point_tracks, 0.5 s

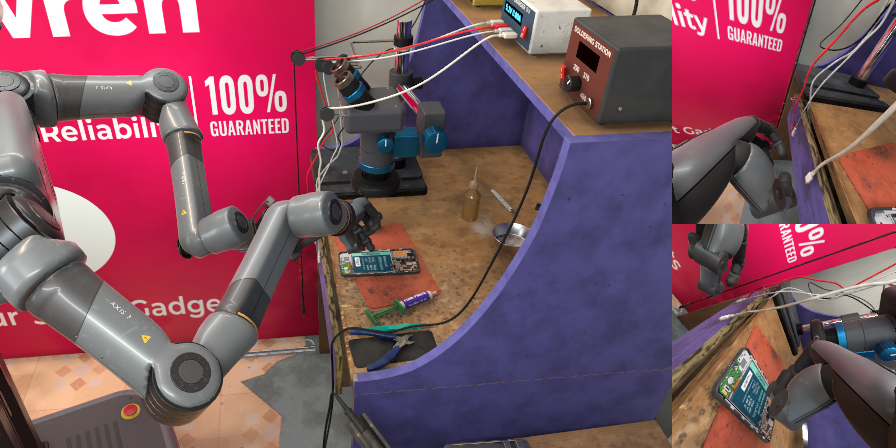R 72 37 1204, 60 59 53, 0 -67 75, 0, tips 35 47 86, 23 38 120, 6 44 76, -13 39 69. L -82 56 1307, 73 51 46, 29 38 -88, 10, tips 17 -28 107, 26 -65 109, 6 -44 75, -13 -40 67. Base. Camera 887, 0 -81 -58
0: (334.9, 204.4, 1.140)
1: (372.1, 245.3, 1.196)
2: (371.7, 238.3, 1.211)
3: (0.035, 0.047, 0.086)
4: (0.023, 0.038, 0.120)
5: (0.006, 0.044, 0.076)
6: (-0.013, 0.039, 0.069)
10: (251.9, 220.5, 1.252)
11: (298.1, 252.2, 1.294)
12: (294.7, 246.4, 1.320)
13: (0.017, -0.028, 0.107)
14: (0.026, -0.065, 0.109)
15: (0.006, -0.044, 0.075)
16: (-0.013, -0.040, 0.067)
base: (0.000, 0.000, 0.000)

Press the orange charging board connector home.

0: (344.8, 205.0, 1.120)
1: (373.2, 247.3, 1.191)
2: (373.5, 239.3, 1.204)
3: (0.026, 0.042, 0.081)
4: (0.023, 0.045, 0.123)
5: (0.006, 0.044, 0.075)
6: (-0.013, 0.040, 0.067)
10: (251.9, 220.5, 1.252)
11: (298.1, 252.2, 1.294)
12: (294.8, 246.5, 1.320)
14: (0.025, -0.065, 0.109)
base: (0.000, 0.000, -0.001)
